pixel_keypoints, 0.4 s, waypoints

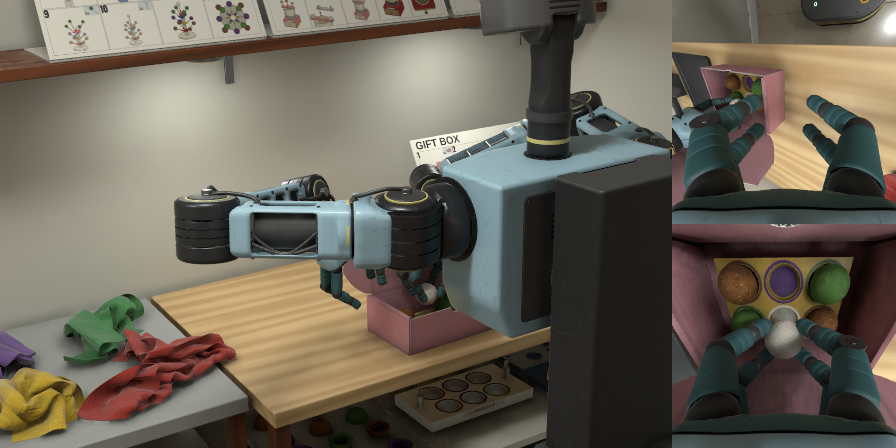R 179 131 1932, 1 93 36, -85 20 -49, 23, tips 19 -20 131, 19 20 131, -19 19 131, -19 -19 130. L 47 113 1751, 45 73 52, -73 64 -25, 46, tips 18 31 131, 19 -31 131, -19 -31 131, -19 30 131. Base. Camera 827, -3 -95 -32

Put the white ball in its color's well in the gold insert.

R590539507596618506581625507t500499500i500501500m500501500r500499500 L495521500511611500539574500t500500500i500500500m500499500r500500500 B500500500
